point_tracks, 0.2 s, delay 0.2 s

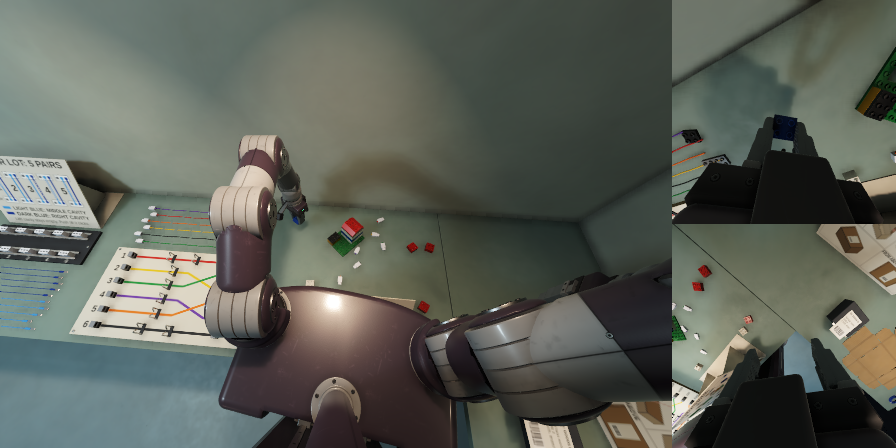R 470 182 495, 1 50 87, 75 57 -34, 74. L -156 -25 989, 0 51 86, 76 56 -33, 30. Base. Head 12 60. Camera 925, 0 -50 -87
0: (625.1, 298.5, 0.391)
1: (540.8, 296.4, 0.511)
2: (590.0, 328.6, 0.479)
10: (292.6, 199.6, 0.885)
11: (301.4, 220.3, 0.980)
12: (292.6, 213.6, 0.997)
base: (0.000, 0.000, 0.000)
head: (0.208, 1.047)

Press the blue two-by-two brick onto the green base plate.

0: (624.3, 297.2, 0.392)
1: (540.4, 295.4, 0.512)
2: (589.4, 327.4, 0.480)
10: (292.7, 199.4, 0.887)
11: (298.8, 218.0, 0.987)
12: (295.4, 215.3, 0.994)
base: (-0.013, -0.004, 0.034)
